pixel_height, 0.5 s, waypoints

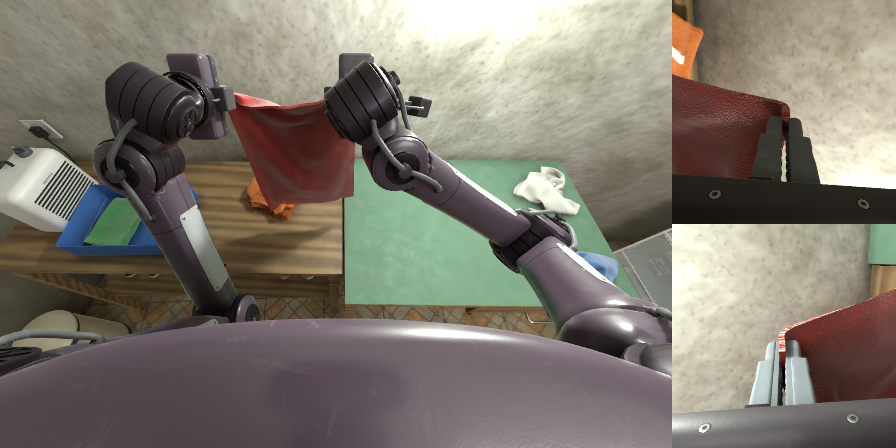R 27 284 436, -1 51 86, 0 86 -51, 3. L -204 284 436, 0 50 87, 0 -87 50, 3. Base. Head 0 60. Camera 779, 0 87 50, 100 0 0

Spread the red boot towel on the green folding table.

R350094496500500500497 L225094496500500500497 B502363500 E500500
